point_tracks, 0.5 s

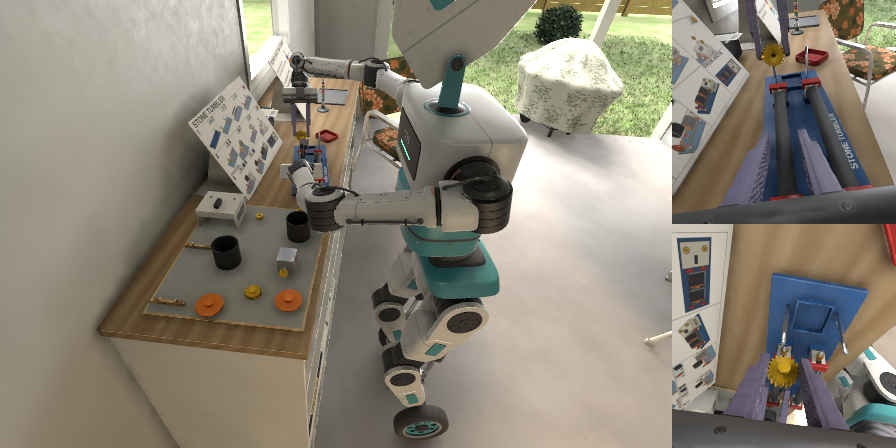R -131 -342 1416, 2 100 8, 100 -3 9, 39. L -118 -190 1313, -7 -17 98, 100 -3 7, 36. Base. Camera 750, 2 -77 -64
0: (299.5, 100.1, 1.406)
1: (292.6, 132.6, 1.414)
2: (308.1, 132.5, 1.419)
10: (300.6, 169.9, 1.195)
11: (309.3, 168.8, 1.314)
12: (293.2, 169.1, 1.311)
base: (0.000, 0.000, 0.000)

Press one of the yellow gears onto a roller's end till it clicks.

0: (300.2, 113.4, 1.442)
1: (294.8, 145.0, 1.451)
2: (307.4, 144.9, 1.454)
